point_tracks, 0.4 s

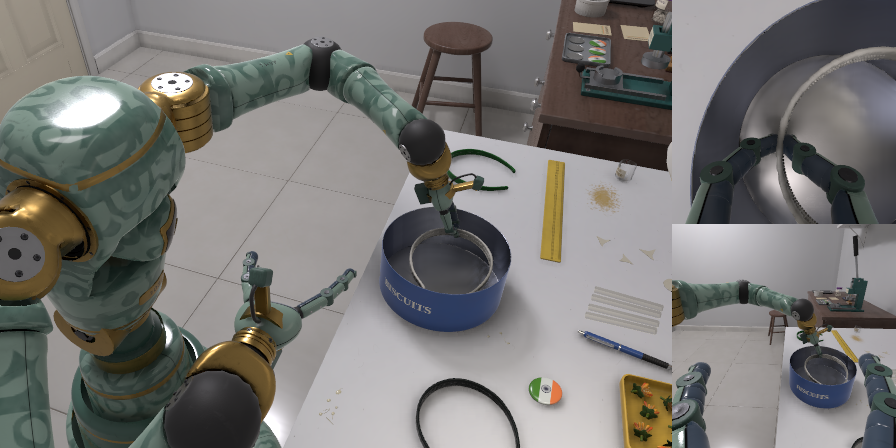R -35 41 541, 30 -57 77, 95 15 -27, 83, tips 0 -50 96, 0 49 97. L 193 12 926, 39 76 52, -24 63 -74, 0, tips 0 2 96, 0 -6 96. Camera 1436, 0 -76 -65
0: (243.8, 363.0, 0.449)
1: (247.8, 258.0, 0.555)
2: (350.3, 276.4, 0.527)
3: (0.000, -0.050, 0.096)
4: (0.000, 0.049, 0.097)
10: (432.0, 170.1, 0.864)
11: (453.9, 234.3, 0.919)
12: (455.0, 226.4, 0.933)
13: (0.000, 0.002, 0.096)
14: (0.000, -0.006, 0.096)

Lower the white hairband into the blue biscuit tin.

0: (243.7, 362.7, 0.449)
1: (247.8, 257.9, 0.555)
2: (350.2, 276.1, 0.527)
10: (428.9, 194.7, 0.893)
11: (450.4, 255.6, 0.947)
12: (451.5, 247.6, 0.962)
13: (0.000, -0.015, 0.084)
14: (0.000, 0.019, 0.078)
